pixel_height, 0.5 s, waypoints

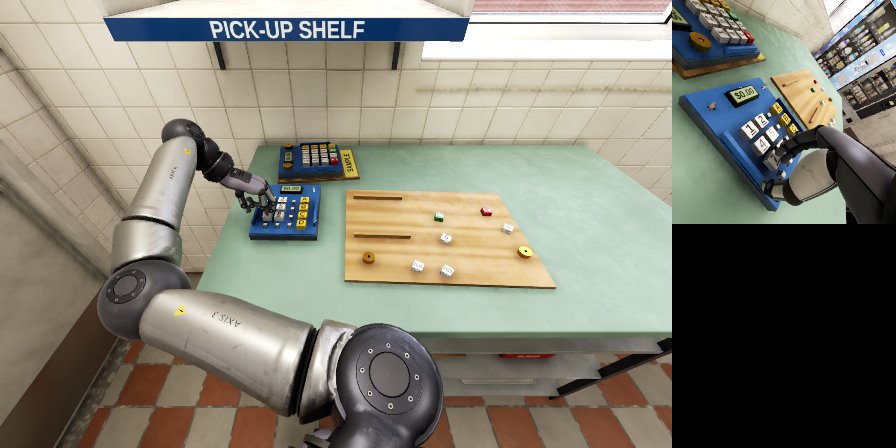R -182 402 459, -3 100 0, 100 3 4, 31, tips 12 18 105, 20 61 105, 5 61 106, -9 34 55. Base. Head -67 45. Camera 460, 0 70 71, 100 0 0

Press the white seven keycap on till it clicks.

R257210049500505501499t500500500i500501500m500500500r500500500
